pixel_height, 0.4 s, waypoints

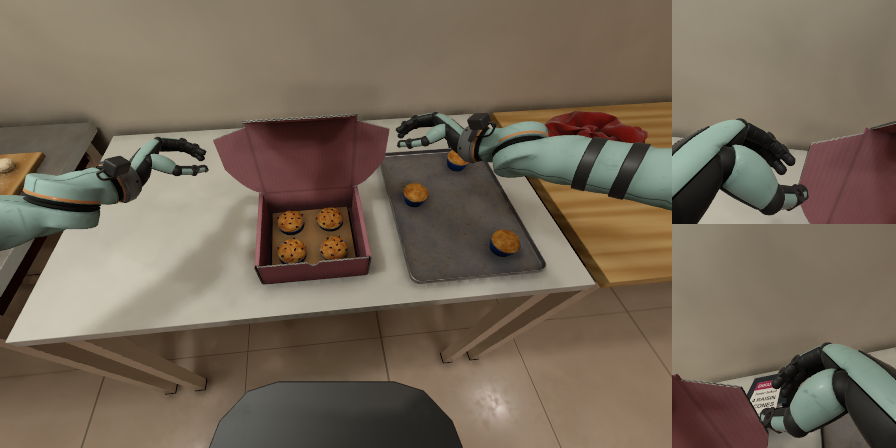R 130 371 477, -90 42 9, 11 0 99, 21, tips 13 22 105, 20 56 105, 6 57 105. L -243 368 408, 79 51 35, 35 11 -93, 22, tips 13 -22 104, 18 -57 105, 3 -57 105. Base. Head 0 50. Camera 572, 0 81 59, 100 0 0

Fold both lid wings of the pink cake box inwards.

R402136201500500500501t500500500i500501501m500500501 L200149201492506485499t500500500i500500500m500500500 B500500500
